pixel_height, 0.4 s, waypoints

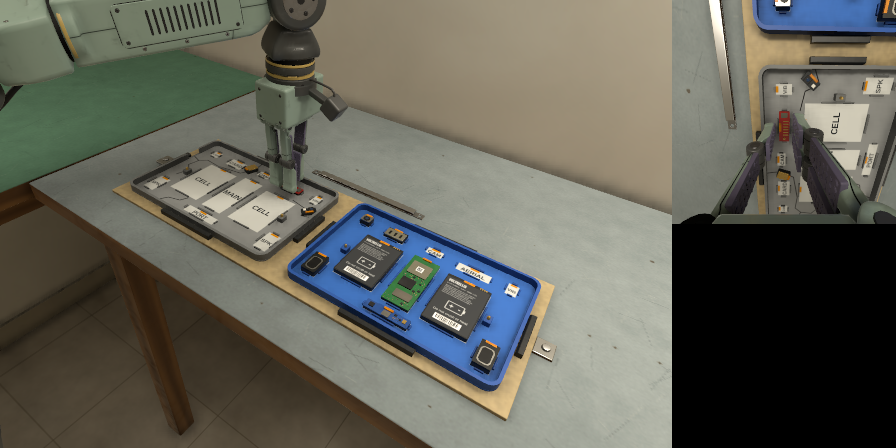R -46 349 560, 0 100 0, -55 0 -83, 21. Camera 381, 4 62 78, 100 -7 0

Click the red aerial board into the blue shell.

R289177023500500500500
